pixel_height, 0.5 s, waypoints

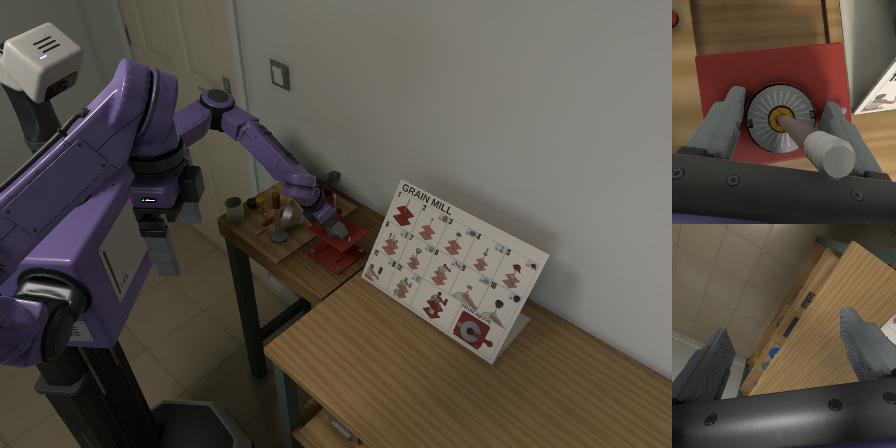R -216 484 525, 0 100 0, 7 0 100, 94. L -5 966 1107, 44 86 25, 50 -1 -87, 67. Base. Camera 1085, 0 66 75, 100 1 0

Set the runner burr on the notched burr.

R179239601 L325219137499503503492 B500500500
